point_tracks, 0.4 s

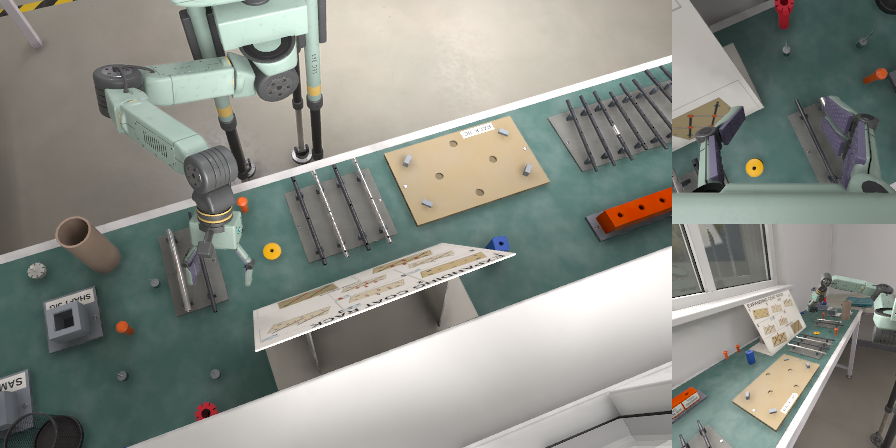R -230 106 978, -7 81 58, -100 -10 2, 96. Base. Camera 1094, 2 -41 -91
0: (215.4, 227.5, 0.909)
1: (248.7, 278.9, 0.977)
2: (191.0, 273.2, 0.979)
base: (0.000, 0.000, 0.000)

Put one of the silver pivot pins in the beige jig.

0: (172.2, 259.7, 0.888)
1: (196.4, 311.6, 0.953)
2: (155.7, 302.7, 0.959)
